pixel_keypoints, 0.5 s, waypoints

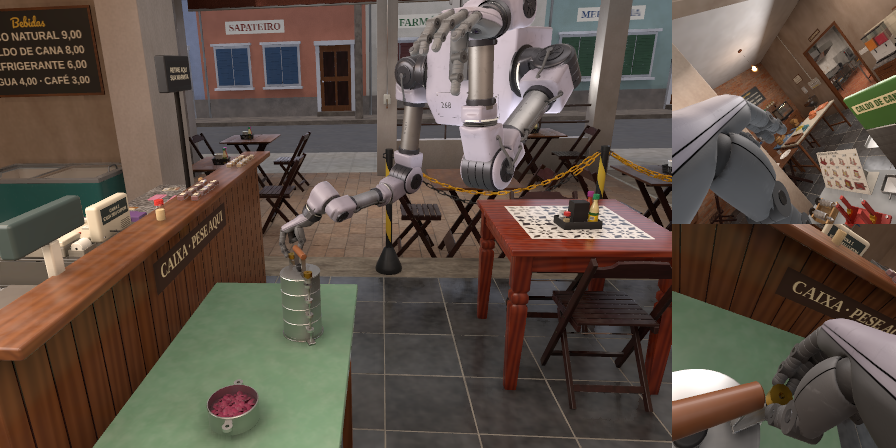R -141 96 1564, -3 98 20, -92 -10 38, 18, tips 16 30 124, 22 63 125, 5 63 125, -12 42 56, -28 40 51. L 170 -255 797, -38 92 -12, 64 35 68, 96, tips 15 12 123, 26 -105 124, 5 -106 125, -16 -106 122, -40 -102 103. Base. Camera 1601, -3 -95 -31

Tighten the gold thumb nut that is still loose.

R451488500462540513450544488t497496499i500502500m500504500r500500500l500500500 L627175500 B500500500
